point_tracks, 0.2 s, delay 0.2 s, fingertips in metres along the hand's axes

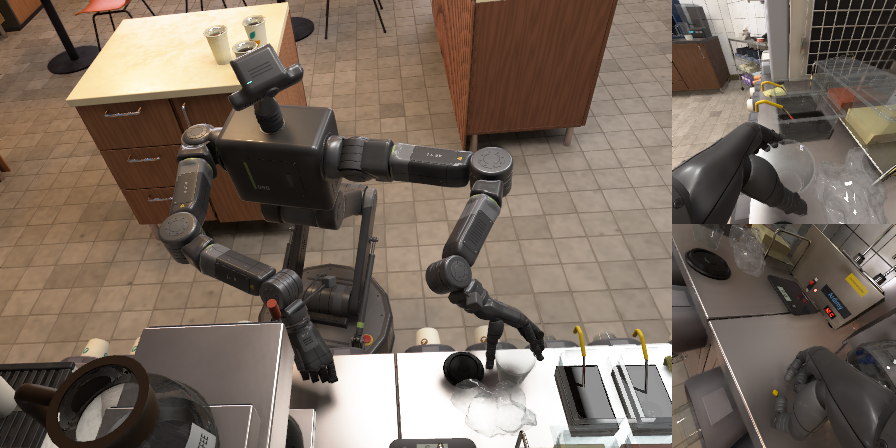R -27 328 1171, 12 70 71, 49 58 -65, 12, tips 17 28 107, 18 66 108, 6 43 75, -10 40 66, -21 39 59. L 363 275 1075, 18 97 18, -98 18 -1, 88, tips 15 3 126, 21 -99 126, 4 -100 125, -12 -101 121, -27 -98 105. Camera 1071, -12 -70 -71
0: (315.0, 340.7, 1.087)
1: (319.5, 364.3, 1.182)
2: (326.2, 375.1, 1.161)
3 thumb: (0.017, 0.028, 0.107)
4 index: (0.018, 0.066, 0.108)
5 middle: (0.006, 0.043, 0.075)
6 ring: (-0.010, 0.040, 0.066)
7 little: (-0.021, 0.039, 0.059)
10: (505.3, 301.9, 1.053)
11: (486.6, 362.0, 1.074)
12: (538.1, 352.2, 1.075)
13 thumb: (0.015, 0.003, 0.126)
14 index: (0.021, -0.099, 0.126)
15 middle: (0.004, -0.100, 0.125)
16 ring: (-0.012, -0.101, 0.121)
17 little: (-0.027, -0.098, 0.105)

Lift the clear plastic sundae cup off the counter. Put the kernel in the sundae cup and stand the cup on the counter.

0: (315.2, 341.2, 1.088)
1: (319.6, 364.6, 1.183)
2: (326.4, 375.6, 1.162)
4 index: (0.017, 0.066, 0.107)
6 ring: (-0.010, 0.040, 0.065)
10: (505.4, 303.6, 1.054)
11: (486.5, 363.6, 1.074)
12: (538.1, 353.9, 1.076)
13 thumb: (0.015, 0.002, 0.126)
14 index: (0.021, -0.101, 0.126)
15 middle: (0.004, -0.099, 0.125)
17 little: (-0.028, -0.100, 0.105)
